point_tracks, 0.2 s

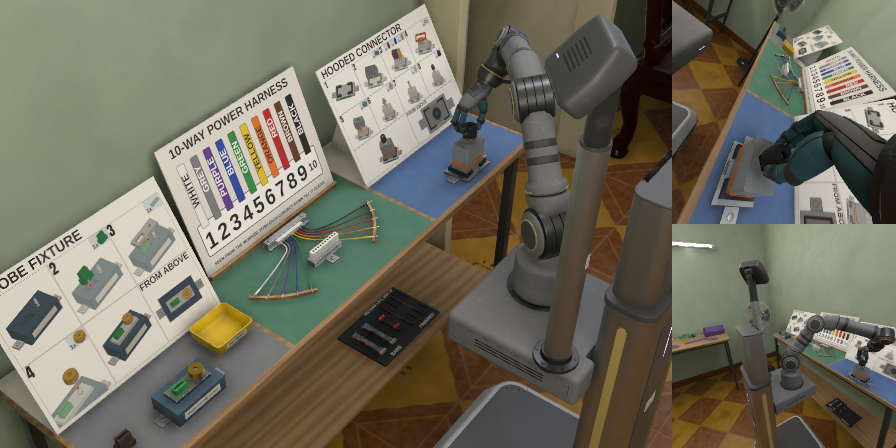R 314 -223 2213, 3 77 63, -89 31 -33, 27, tips 12 17 105, 17 56 106, 3 57 106. Base. Camera 1372, -2 -77 -64
0: (472.2, 83.0, 2.137)
1: (477.6, 124.8, 2.221)
2: (460.8, 130.3, 2.205)
3: (0.012, 0.017, 0.105)
4: (0.017, 0.056, 0.106)
5: (0.003, 0.057, 0.106)
base: (0.000, 0.000, 0.000)

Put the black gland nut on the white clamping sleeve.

0: (471.8, 83.2, 2.139)
1: (475.5, 127.8, 2.214)
2: (461.8, 127.8, 2.215)
3: (0.014, 0.034, 0.101)
4: (0.017, 0.046, 0.103)
5: (0.004, 0.051, 0.104)
